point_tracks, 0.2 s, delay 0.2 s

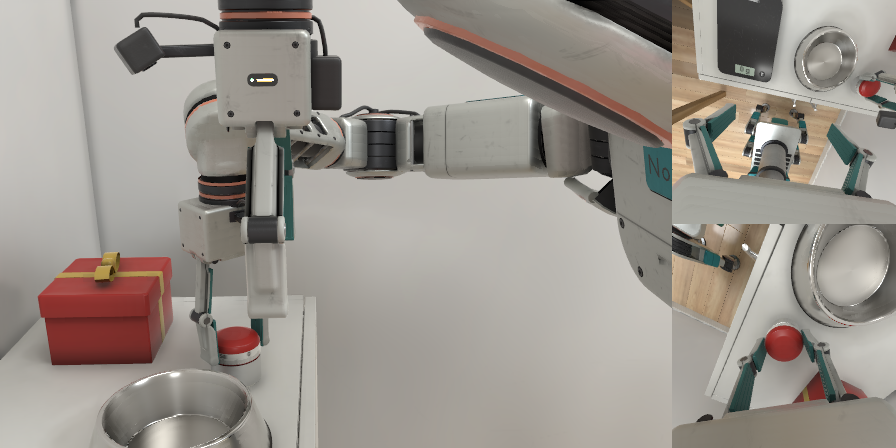R -124 141 780, 0 95 30, -74 20 -64, 61. L -47 37 488, 1 95 30, -3 -30 95, 144. Camera 422, -1 -95 -30
0: (229.0, 245.6, 0.745)
1: (260.9, 327.5, 0.806)
2: (205.8, 348.5, 0.754)
10: (268.6, 114.8, 0.452)
11: (279.8, 237.2, 0.566)
12: (266.8, 318.6, 0.410)

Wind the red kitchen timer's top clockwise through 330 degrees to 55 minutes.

0: (228.3, 252.8, 0.747)
1: (259.7, 348.5, 0.772)
2: (207.9, 339.9, 0.794)
10: (267.2, 114.7, 0.453)
11: (278.7, 237.1, 0.567)
12: (265.2, 318.4, 0.410)
